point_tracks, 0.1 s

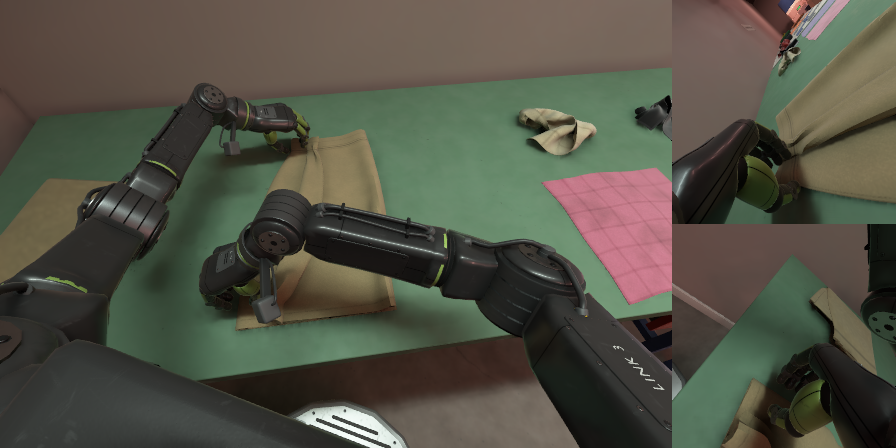R -163 130 549, 3 58 81, -100 6 -1, 28, tips 15 25 124, 21 68 125, 4 68 126, -13 69 122, -27 71 109. L -103 -191 793, 24 34 91, -92 37 11, 29, tips 15 -25 124, 21 -69 125, 4 -69 126, -13 -69 122, -28 -71 110. Base. Head 18 53. Camera 1373, 0 -59 -80
0: (215.3, 266.4, 0.452)
1: (252.7, 299.1, 0.549)
2: (224.4, 300.9, 0.549)
3: (0.015, 0.025, 0.124)
4: (0.021, 0.068, 0.125)
5: (0.004, 0.068, 0.126)
6: (-0.013, 0.069, 0.122)
7: (-0.027, 0.071, 0.109)
10: (272.1, 113.2, 0.684)
11: (283.7, 148.8, 0.796)
12: (301.7, 140.8, 0.790)
13: (0.015, -0.025, 0.124)
14: (0.021, -0.069, 0.125)
15: (0.004, -0.069, 0.126)
16: (-0.013, -0.069, 0.122)
17: (-0.028, -0.071, 0.110)
base: (0.000, 0.000, 0.000)
head: (0.317, 0.931)

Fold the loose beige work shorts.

0: (217.0, 264.4, 0.448)
1: (254.1, 297.8, 0.546)
2: (225.5, 299.5, 0.545)
3: (0.015, 0.024, 0.125)
6: (-0.013, 0.068, 0.121)
10: (271.3, 111.5, 0.679)
11: (282.4, 147.7, 0.790)
12: (300.6, 139.8, 0.786)
16: (-0.013, -0.069, 0.121)
